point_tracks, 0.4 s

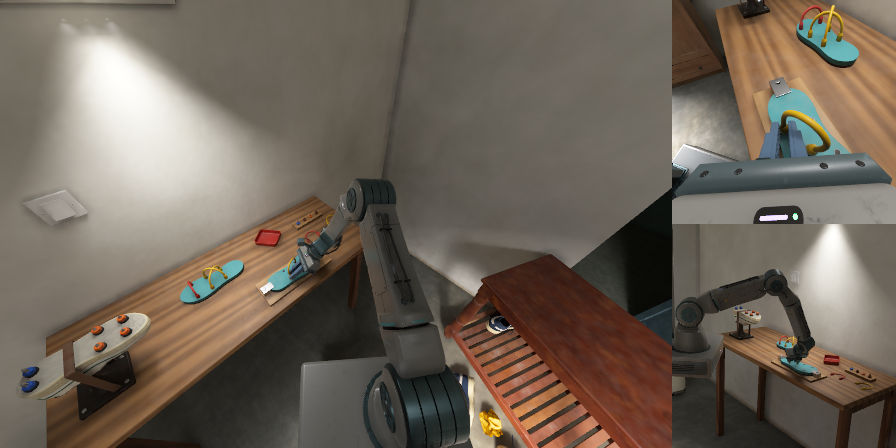R -175 199 893, -70 68 22, -40 -63 66, 12. Base. Camera 825, 0 -72 -70
0: (311.6, 253.5, 0.867)
1: (292.2, 276.1, 0.882)
2: (290.0, 269.9, 0.903)
base: (0.000, 0.000, 0.000)

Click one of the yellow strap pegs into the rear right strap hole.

0: (311.7, 254.9, 0.871)
1: (292.0, 276.2, 0.891)
2: (290.6, 272.3, 0.904)
